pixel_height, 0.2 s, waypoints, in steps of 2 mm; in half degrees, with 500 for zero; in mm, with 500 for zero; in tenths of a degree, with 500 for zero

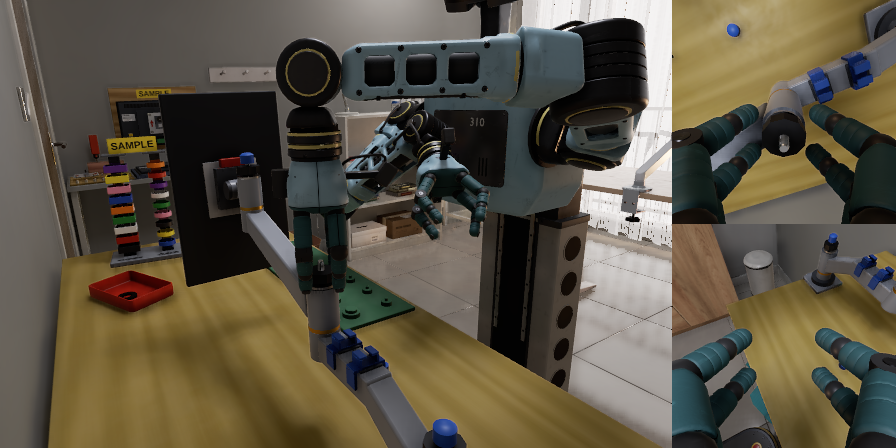R 178 195 666, 5 56 -83, -100 0 -6, 48, tips 19 -32 131, 19 32 131, -19 32 131, -19 -32 131. L -26 197 492, 0 100 -1, 9 -1 -100, 39, tips 19 27 131, 19 -28 131, -19 -27 131, -19 27 131. Base. Camera 1180, -1 27 96, 100 4 0

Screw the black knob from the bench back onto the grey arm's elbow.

R455222493500500500501t500500500i500500500m500500500r500500500 L320270492501428500492t500494500i500505500m500506500r500495500 B500500500
